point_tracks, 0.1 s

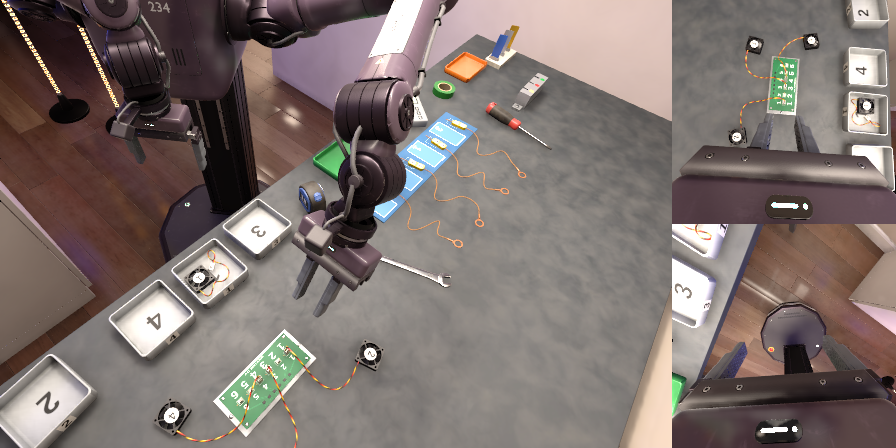R -325 -127 751, -8 58 81, -99 -10 -2, 110. L -37 110 560, -39 80 46, -76 -56 33, 30. Camera 656, 8 -58 -81
0: (151.1, 108.3, 0.654)
1: (203.2, 162.1, 0.752)
2: (136.8, 155.0, 0.749)
10: (342.6, 233.5, 0.505)
11: (297.5, 287.3, 0.568)
12: (322.8, 308.8, 0.552)

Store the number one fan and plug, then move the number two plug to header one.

done
